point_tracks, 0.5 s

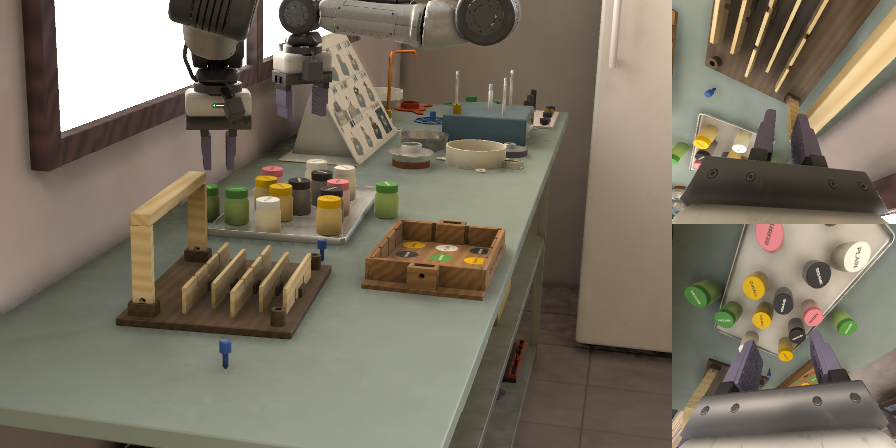R -61 -206 2021, -2 96 27, 86 -12 50, 59. L -175 -96 1672, -2 96 27, -99 2 -14, 22. Base. Camera 539, 2 -96 -27
0: (301.7, 41.7, 1.988)
1: (281.7, 110.3, 2.001)
2: (320.0, 107.1, 2.040)
10: (217.0, 78.7, 1.640)
11: (203.2, 159.0, 1.669)
12: (231.8, 158.7, 1.675)
base: (0.000, 0.000, 0.000)

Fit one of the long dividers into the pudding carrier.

0: (301.6, 41.9, 1.989)
1: (281.7, 110.4, 2.001)
2: (320.0, 107.2, 2.041)
10: (246.7, 117.9, 1.565)
11: (232.7, 200.4, 1.600)
12: (261.9, 201.7, 1.595)
